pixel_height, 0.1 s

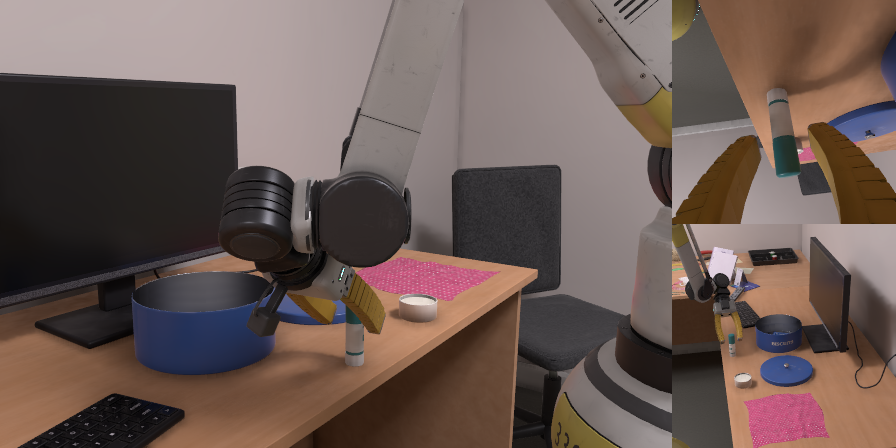R 21 265 749, 37 64 67, -88 0 48, 51. Camera 332, 0 18 98, 100 0 0

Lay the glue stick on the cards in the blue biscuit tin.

R352326052500500500499
